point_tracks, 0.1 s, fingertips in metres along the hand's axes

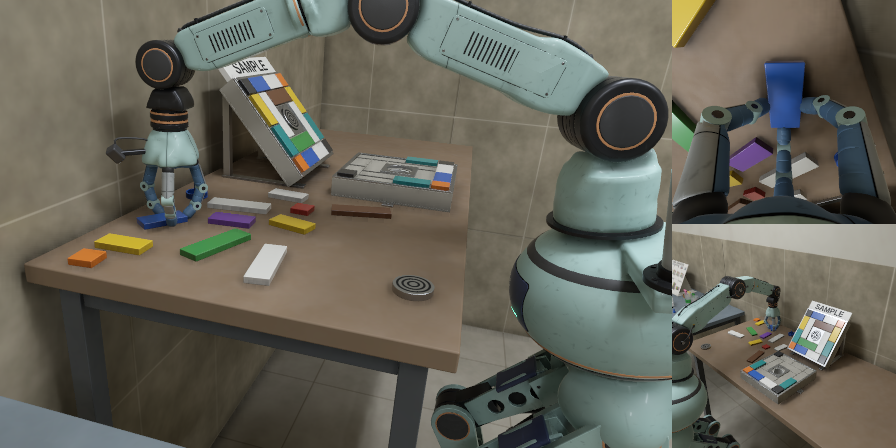R -285 -19 879, -7 93 36, -15 -36 92, 35, tips 0 -26 146, 24 15 146, -20 11 146. Base. Camera 328, 6 -93 -36
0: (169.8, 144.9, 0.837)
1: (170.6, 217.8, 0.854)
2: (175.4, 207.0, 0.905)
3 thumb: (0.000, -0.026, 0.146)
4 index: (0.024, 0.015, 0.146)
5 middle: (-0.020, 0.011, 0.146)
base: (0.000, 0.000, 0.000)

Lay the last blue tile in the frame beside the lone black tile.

0: (170.2, 141.3, 0.835)
1: (172.0, 212.9, 0.859)
2: (175.4, 205.3, 0.896)
3 thumb: (0.000, -0.009, 0.139)
4 index: (0.004, 0.001, 0.136)
5 middle: (-0.004, 0.002, 0.137)
